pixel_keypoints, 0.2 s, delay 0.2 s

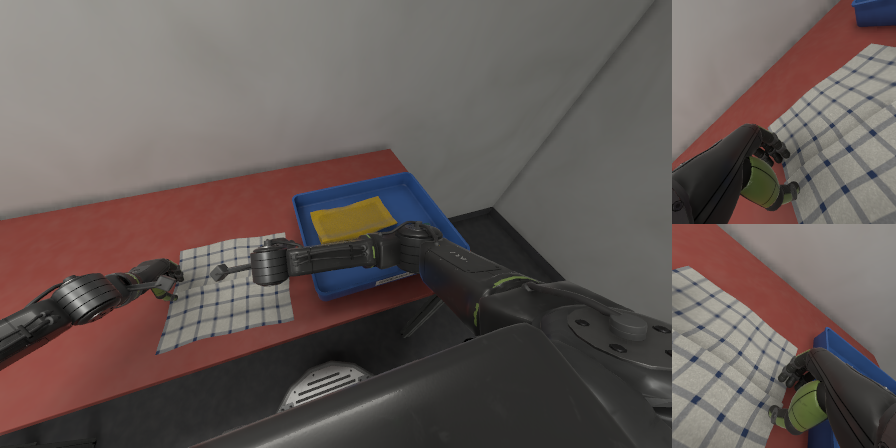R -158 120 635, -1 63 78, -21 -76 61, 35, tips 15 22 124, 21 72 125, 4 72 125, -13 72 121, -27 74 109. L -418 165 597, -1 63 77, 21 76 -62, 35, tips 15 -21 125, 21 -72 126, 4 -72 126, -12 -73 122, -28 -75 109. Base. Camera 609, 0 -62 -78

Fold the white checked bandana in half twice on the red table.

R435533535445582527443553533t500500500i500501500m500501499r500500500l500500500 L318565542343609541347584531t500499500i500501500m500500500r500500500l500500500 B500500500
